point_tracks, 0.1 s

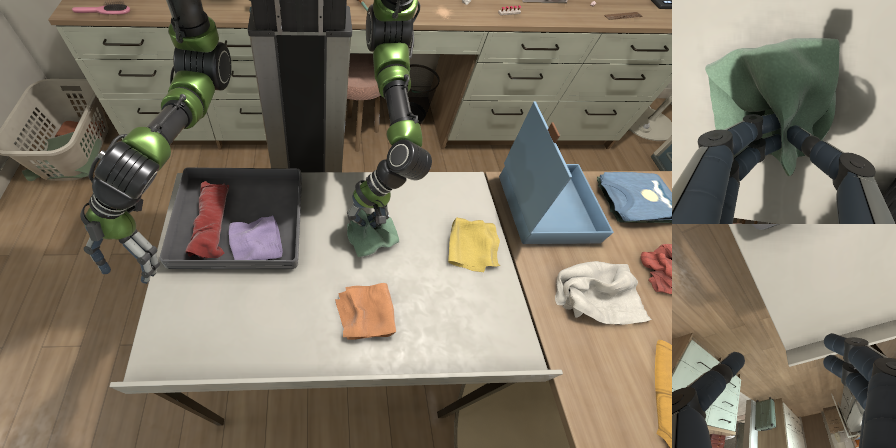R -422 93 770, -1 85 52, 99 10 -14, 77, tips 0 -48 145, 12 46 146, -12 46 146. L 81 -6 1003, -3 55 84, -99 12 -11, 2, tips 0 11 144, 12 -9 146, -12 -7 146. Base. Camera 868, 3 -55 -83
0: (107.6, 218.1, 0.707)
1: (103.6, 266.5, 0.776)
2: (147.5, 272.1, 0.763)
3: (0.000, -0.048, 0.145)
4: (0.012, 0.046, 0.146)
5: (-0.012, 0.046, 0.146)
10: (370.9, 192.6, 0.903)
11: (361.8, 221.2, 1.002)
12: (370.0, 220.2, 1.004)
13: (0.000, 0.011, 0.144)
14: (0.012, -0.009, 0.146)
15: (-0.012, -0.007, 0.146)
base: (0.000, 0.000, 0.000)

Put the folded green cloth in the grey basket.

0: (107.6, 218.1, 0.707)
1: (103.5, 266.4, 0.777)
2: (147.7, 272.1, 0.763)
4: (0.012, 0.047, 0.146)
5: (-0.012, 0.047, 0.146)
10: (372.5, 193.6, 0.907)
11: (363.6, 222.3, 1.005)
12: (371.0, 220.8, 1.008)
13: (0.000, -0.001, 0.138)
14: (0.012, -0.001, 0.142)
15: (-0.012, 0.005, 0.141)
